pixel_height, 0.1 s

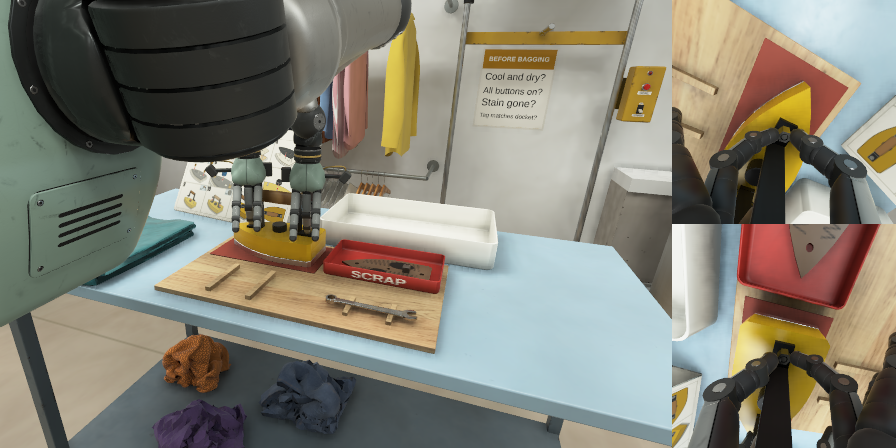R -57 320 845, 0 100 -1, -1 -1 -100, 11, tips 0 -15 145, 23 102 129, 0 14 147, -23 99 132. L -195 321 893, 1 100 0, -9 0 100, 10, tips 0 15 144, 23 -101 131, 0 -13 146, -23 -102 130. Base. Camera 417, 1 35 94, 100 -3 0

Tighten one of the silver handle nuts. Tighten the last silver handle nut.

R307223097500543500489t500508496i500494505m500486494r500497503 L251216096500542500490t500491496i500506505m500512495r500508506 B500500500
